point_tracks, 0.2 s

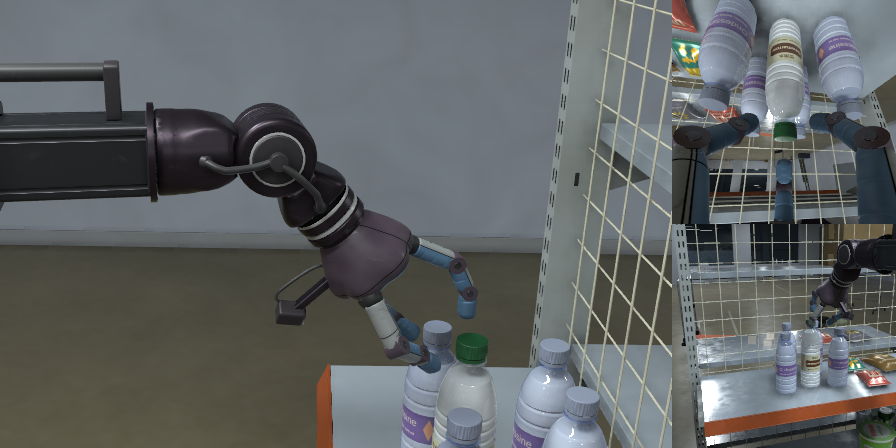R 94 105 832, 61 69 39, 20 -61 77, 58, tips 0 -37 147, 32 19 147, -32 19 147. Camera 1380, 3 -94 -34
0: (358.2, 247.1, 0.785)
1: (427.0, 359.9, 0.802)
2: (436.1, 303.2, 0.862)
3: (0.000, -0.037, 0.147)
4: (0.032, 0.019, 0.147)
5: (-0.032, 0.019, 0.147)

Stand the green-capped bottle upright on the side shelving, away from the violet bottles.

0: (378.3, 248.9, 0.791)
1: (441.2, 364.0, 0.808)
2: (450.3, 308.0, 0.868)
